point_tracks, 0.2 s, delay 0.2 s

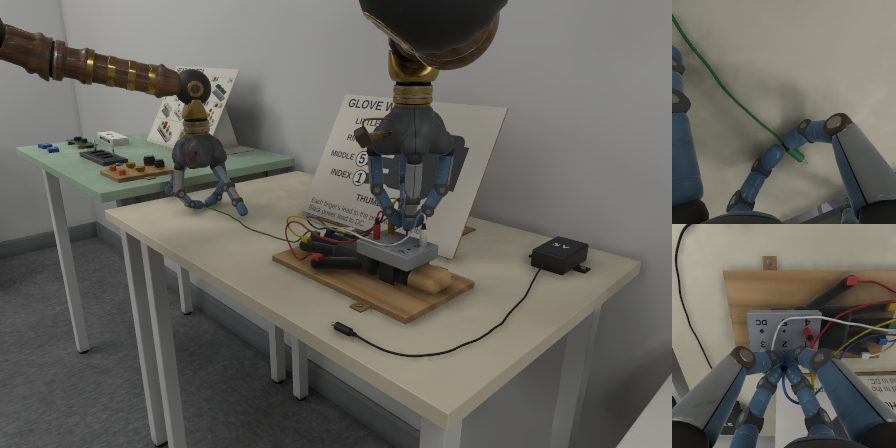R 118 -12 840, 1 94 33, 3 -33 94, 5, tips 0 -12 178, 13 0 179, 0 13 179, -12 0 179. L -324 -43 1256, 1 94 33, -64 26 -73, 9, tips 0 14 163, 146 0 157, 0 -15 163, -146 0 158. Base. Camera 373, 0 -94 -33
0: (409.8, 142.7, 0.800)
1: (407.5, 217.9, 0.828)
2: (406.0, 213.0, 0.852)
3: (0.000, -0.012, 0.178)
4: (0.013, 0.000, 0.179)
5: (0.000, 0.013, 0.179)
6: (-0.012, 0.000, 0.179)
10: (198.5, 157.2, 1.217)
11: (198.3, 206.8, 1.246)
12: (207.9, 204.1, 1.267)
13: (0.000, 0.014, 0.163)
14: (0.146, 0.000, 0.157)
15: (0.000, -0.015, 0.163)
16: (-0.146, 0.000, 0.158)
base: (0.000, 0.000, 0.000)

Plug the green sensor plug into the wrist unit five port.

0: (409.5, 149.2, 0.804)
1: (407.1, 223.4, 0.834)
2: (405.9, 219.4, 0.853)
3: (0.000, 0.007, 0.166)
4: (-0.018, 0.000, 0.158)
5: (0.000, -0.016, 0.159)
6: (0.018, 0.000, 0.159)
10: (198.5, 157.2, 1.217)
11: (199.7, 206.4, 1.249)
12: (206.5, 204.5, 1.263)
13: (0.000, 0.007, 0.163)
14: (0.147, 0.000, 0.157)
15: (0.000, -0.007, 0.163)
